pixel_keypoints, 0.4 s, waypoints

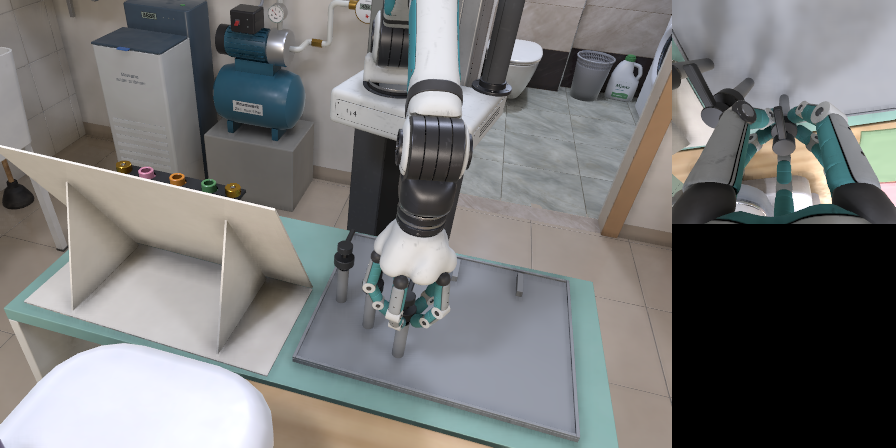R 96 119 742, -5 81 59, 17 59 -79, 24, tips 0 -20 145, 20 -6 145, 12 16 145, -12 16 145, -19 -6 145. Base. Camera 634, 5 -80 -60

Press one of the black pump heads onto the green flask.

R585476453569575451576597465t500515492i478507487m488484489r512483488l521507488
